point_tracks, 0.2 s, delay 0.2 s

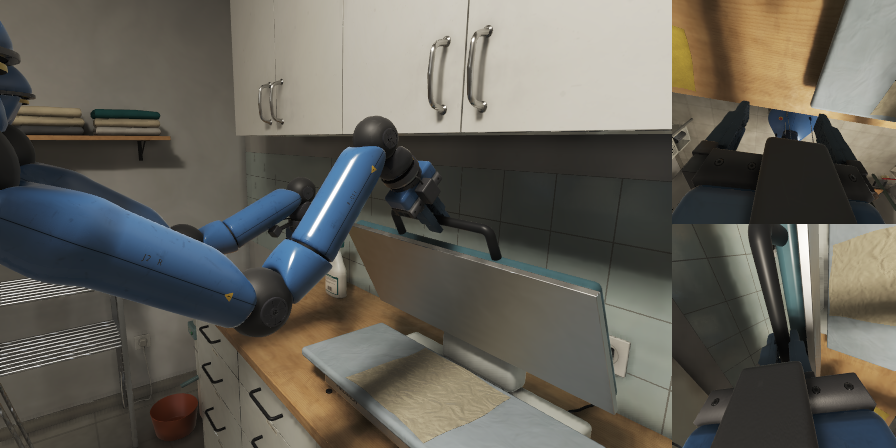R 198 -6 797, 60 60 53, -58 78 -24, 18. L -91 134 1106, 0 98 20, 56 17 -81, 94. Camera 597, 0 -98 -20
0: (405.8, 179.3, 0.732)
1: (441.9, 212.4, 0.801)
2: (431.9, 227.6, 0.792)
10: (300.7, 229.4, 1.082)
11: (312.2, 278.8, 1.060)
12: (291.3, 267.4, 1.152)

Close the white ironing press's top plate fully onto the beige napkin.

0: (388.3, 197.9, 0.716)
1: (425.5, 231.3, 0.783)
2: (420.1, 239.9, 0.779)
10: (300.9, 229.5, 1.082)
11: (312.4, 278.9, 1.060)
12: (291.5, 267.5, 1.153)
